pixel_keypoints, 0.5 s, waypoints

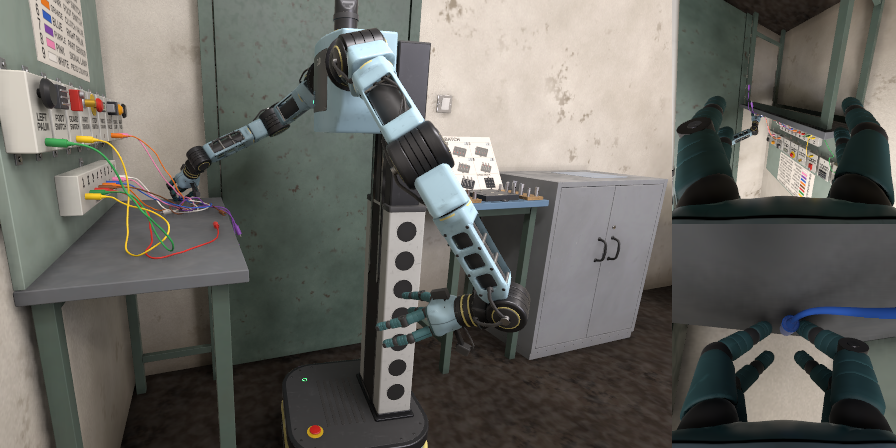R -608 -116 1488, -57 52 63, -67 15 -73, 23, tips 18 -19 131, 19 20 131, -19 19 131, -19 -19 131. L 132 196 802, -77 24 59, -52 31 -80, 112, tips 19 66 131, 19 -66 131, -19 -66 131, -19 66 131. Base. Camera 1101, 2 -97 -24

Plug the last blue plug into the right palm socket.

R352426492348454492339455498t500500500i500500500m500499500r500500500 L616630501t500500500r500500500 B500500500
